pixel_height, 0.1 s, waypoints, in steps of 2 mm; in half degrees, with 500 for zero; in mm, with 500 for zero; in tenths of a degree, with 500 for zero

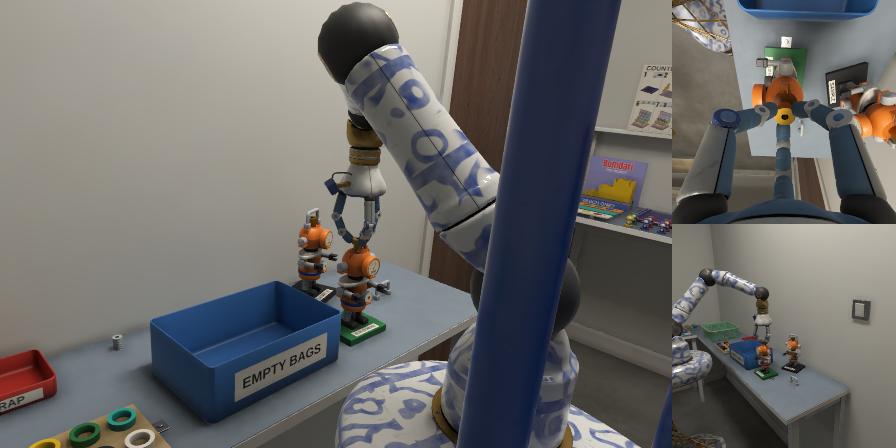R 66 299 935, 1 100 0, -30 0 95, 19, tips 0 -17 146, 16 9 146, -15 8 146. Base. Camera 1305, 2 28 96, 100 -6 0

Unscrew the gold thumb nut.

R358236504499468500485t500511495i487489492m514496494 B500501500
